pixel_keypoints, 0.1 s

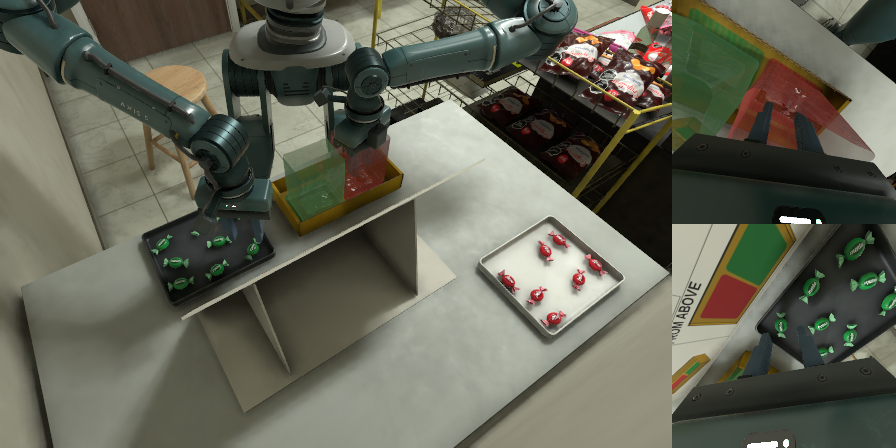R -158 17 715, -2 60 80, -100 -5 2, 36. L 48 -121 826, -1 58 81, 66 -61 44, 31. Base. Camera 652, 1 -59 -81

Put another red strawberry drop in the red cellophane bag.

R397445500 L526339500530399500515420500 B500500500
